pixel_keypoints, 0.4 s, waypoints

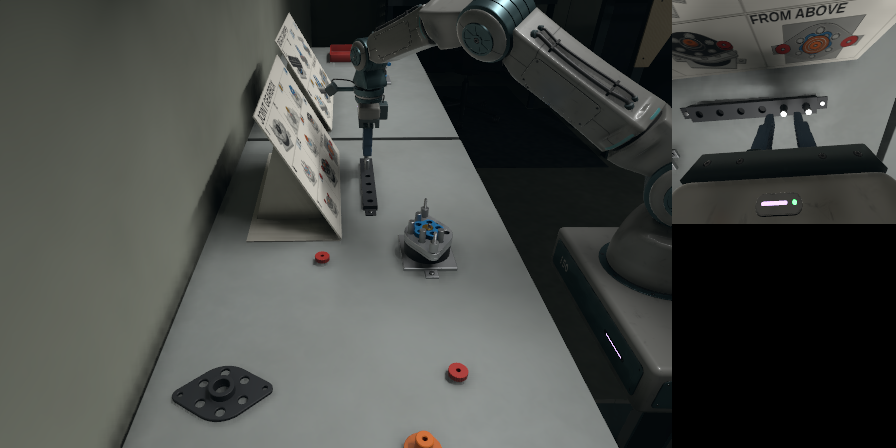R 76 -187 1186, 1 84 54, 1 -54 84, 27. Camera 563, -1 -84 -55

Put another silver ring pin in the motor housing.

R531332514530408513529396513
